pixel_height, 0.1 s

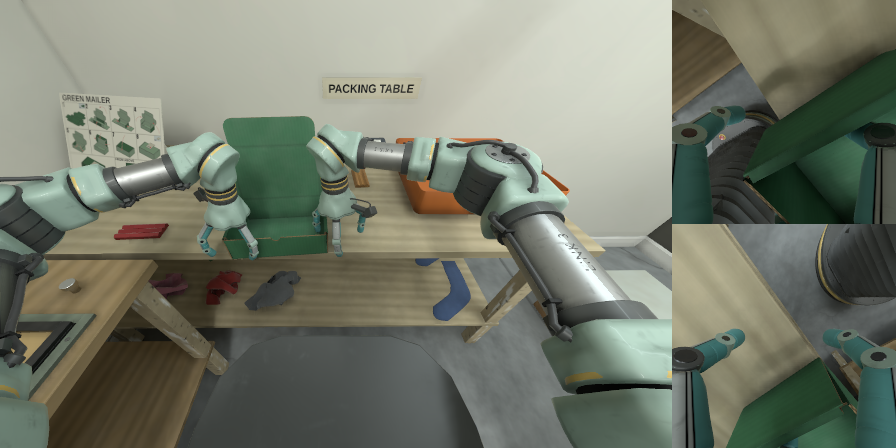R 14 423 420, 10 99 -1, -91 9 -40, 107, tips 0 -56 147, 49 28 146, -56 45 144. L -257 428 391, -11 99 -1, 2 1 100, 95, tips 0 56 146, 48 -28 146, -48 -28 147. Base. Head 0 42. Camera 457, 0 67 74, 100 0 0

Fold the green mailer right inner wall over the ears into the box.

R342228030500503498482t500499500i500500500m521469501 L237236024500496501499t500499501i500500500m500500500 B500500500 E501500
